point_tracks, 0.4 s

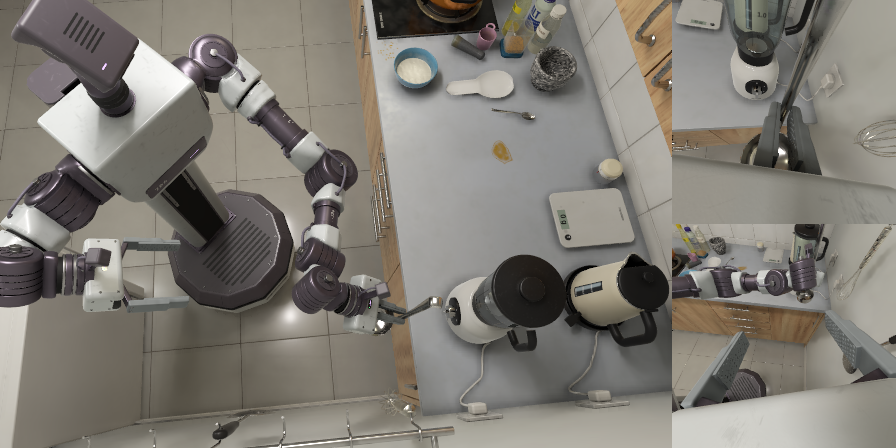R -275 84 775, 83 4 55, 31 79 -53, 104. L 145 200 964, 81 33 48, -17 92 -34, 11. Camera 2120, 1 -31 -95
0: (96.6, 273.3, 0.709)
1: (170.7, 242.6, 0.808)
2: (179.7, 303.5, 0.742)
10: (358.8, 302.8, 0.906)
11: (401.9, 323.7, 0.958)
12: (403.7, 309.3, 0.969)

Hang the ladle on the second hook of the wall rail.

0: (96.5, 273.1, 0.709)
1: (170.7, 242.5, 0.808)
2: (179.6, 303.4, 0.742)
10: (315.3, 328.3, 0.862)
11: (365.7, 350.1, 0.904)
12: (369.2, 340.6, 0.906)
